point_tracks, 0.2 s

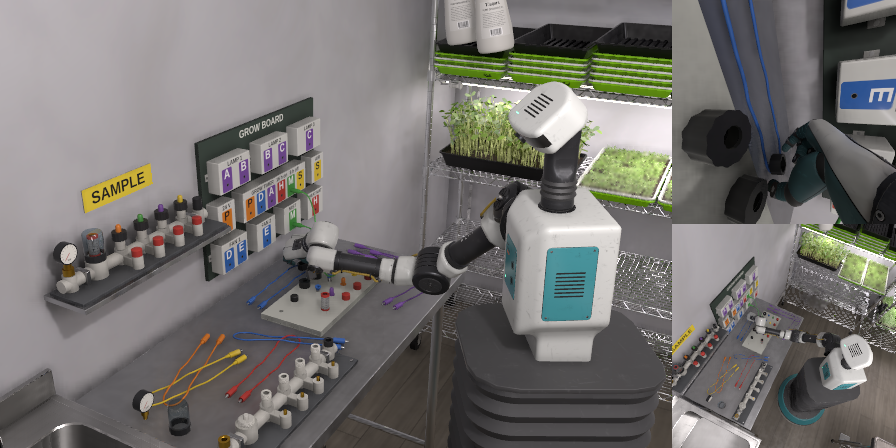R -99 117 2104, 19 42 89, -96 -11 26, 29, tips 15 16 124, 15 77 125, 6 44 74, -10 40 66, -22 39 60. Base. Camera 975, 0 -92 -40
0: (291.5, 246.9, 1.997)
1: (309.4, 264.0, 2.097)
2: (293.5, 261.8, 2.110)
3: (0.015, 0.016, 0.124)
4: (0.015, 0.077, 0.125)
5: (0.006, 0.044, 0.074)
6: (-0.010, 0.040, 0.066)
7: (-0.022, 0.039, 0.060)
base: (0.000, 0.000, 0.000)

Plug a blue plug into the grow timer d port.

0: (291.5, 247.2, 1.998)
1: (309.3, 264.2, 2.098)
2: (293.6, 262.1, 2.110)
4: (0.015, 0.078, 0.125)
5: (0.006, 0.044, 0.075)
6: (-0.009, 0.040, 0.066)
7: (-0.021, 0.040, 0.059)
